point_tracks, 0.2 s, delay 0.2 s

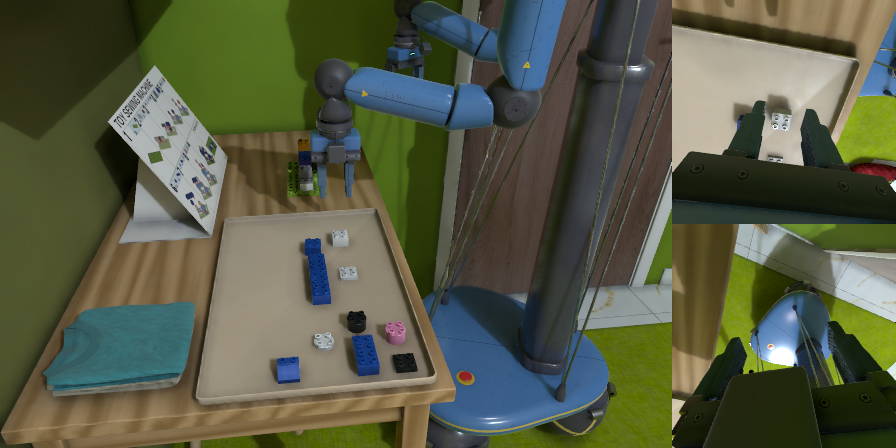R 189 -370 1426, 2 86 51, 78 -33 53, 94. L -1 -70 1041, 1 86 51, 100 -5 6, 41. Base. Camera 574, -2 -86 -51
0: (404.7, 46.4, 1.365)
1: (387.7, 94.8, 1.396)
2: (416.7, 87.1, 1.456)
10: (333.7, 133.0, 0.979)
11: (349.4, 188.0, 1.043)
12: (319.4, 189.4, 1.039)
base: (0.000, 0.000, 0.000)

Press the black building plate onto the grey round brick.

0: (404.7, 46.4, 1.365)
1: (387.6, 94.9, 1.396)
2: (416.7, 87.1, 1.456)
10: (347.7, 155.7, 0.902)
11: (363.8, 213.7, 0.965)
12: (331.5, 215.4, 0.961)
